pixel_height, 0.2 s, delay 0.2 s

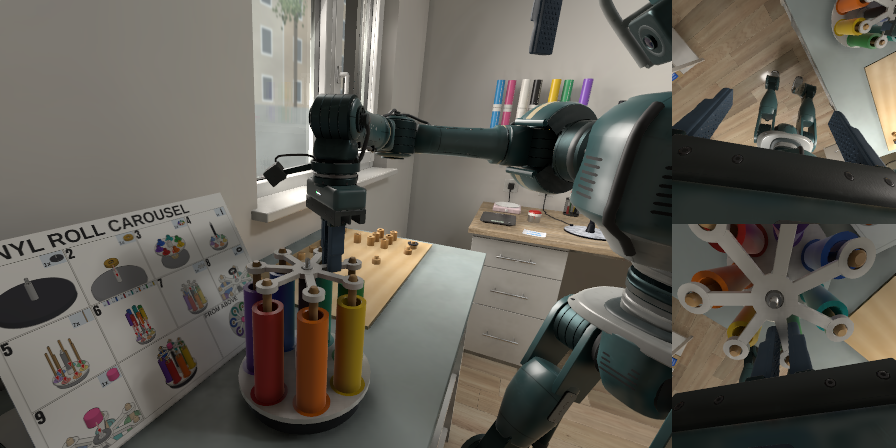R 1 209 498, 0 100 0, -41 0 91, 11. L 211 -77 312, 0 100 0, -32 0 95, 110. Base. Camera 426, 1 29 96, 100 -4 0

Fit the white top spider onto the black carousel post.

R330263213500500500489 L606026503500500500500 B500500500
